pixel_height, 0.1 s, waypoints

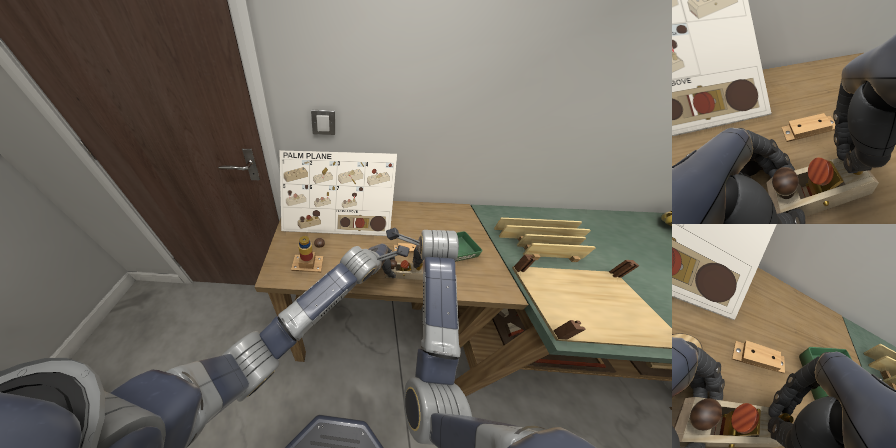R 253 565 427, -1 100 1, 45 -1 89, 2, tips 17 38 123, 23 50 123, 7 61 125, -10 41 57, -22 40 52. L 179 597 429, 53 85 -1, -3 1 -100, 32, tips 15 -23 124, 24 -69 125, 7 -70 125, -10 -43 56, -22 -42 51. Base. Head 6 43. Camera 625, 0 68 73, 100 0 0

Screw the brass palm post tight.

R417262059499500499502t499498500i500503500m500502500r500500500l501500500 L390267026500499501486t504467488i497517495m499515494r500500500l500500500 B500501500 E500500
